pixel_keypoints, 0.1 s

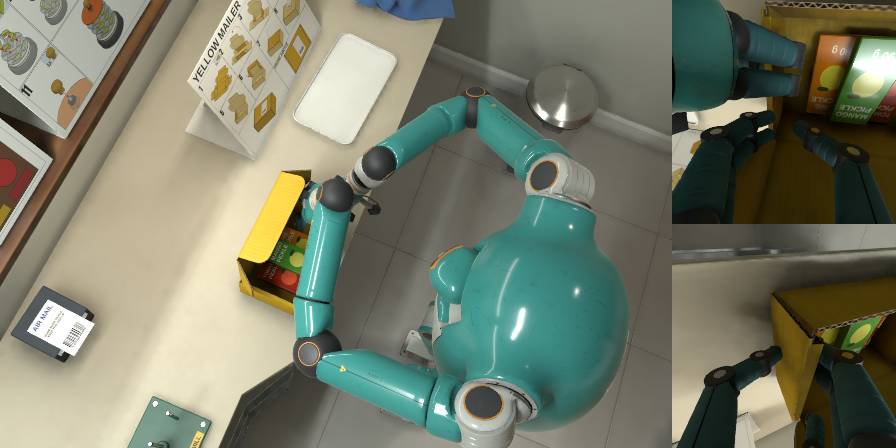R -29 -19 1634, -51 46 73, -29 71 -65, 5, tips 0 -10 142, 12 12 145, -12 13 145. L -72 -36 1566, -30 7 95, -41 89 -20, 19, tips 0 19 145, 12 -17 146, -12 -18 147. Base. Camera 2390, 9 -33 -94

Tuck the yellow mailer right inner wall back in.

R513450502488484500486492503t500503499i500497499m500492496 L482469508463490507472463508t500500500i500500501m500500500 B500500500
